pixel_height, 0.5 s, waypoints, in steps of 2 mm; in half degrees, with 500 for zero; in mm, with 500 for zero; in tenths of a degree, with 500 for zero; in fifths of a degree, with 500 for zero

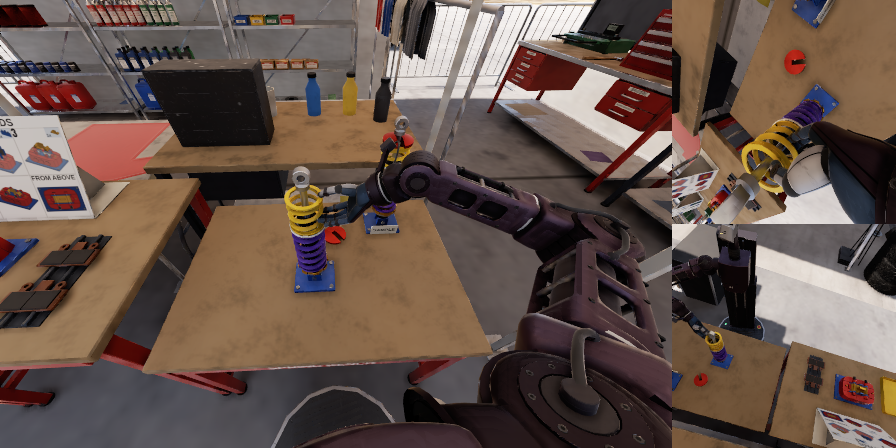R -34 315 360, -100 0 8, 2 98 20, 40, tips 22 39 98, 16 93 102, 2 91 104, -11 90 102, -23 87 86. Base. Head -17 48. Camera 1373, 0 74 67, 100 0 0

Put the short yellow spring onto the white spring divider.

R334198529500500501540t491455507i501509494m502508495r501497501l500500500 B500500500 E502500
